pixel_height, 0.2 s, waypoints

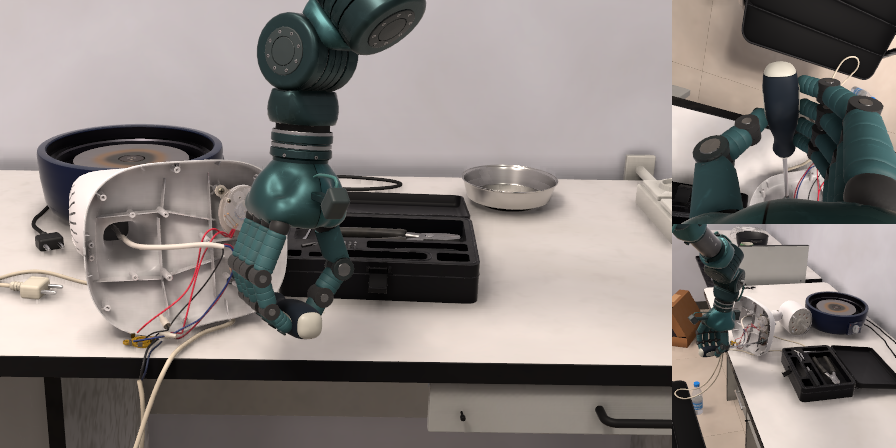R -38 418 955, -6 98 -18, -92 -12 -38, 24, tips 0 -23 145, 35 18 146, 12 20 146, -12 18 146, -35 16 147. Camera 510, 1 33 94, 100 -2 0

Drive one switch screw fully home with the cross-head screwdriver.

R290305092494502513485t500527489i500488496m500486495r500490496l500490497
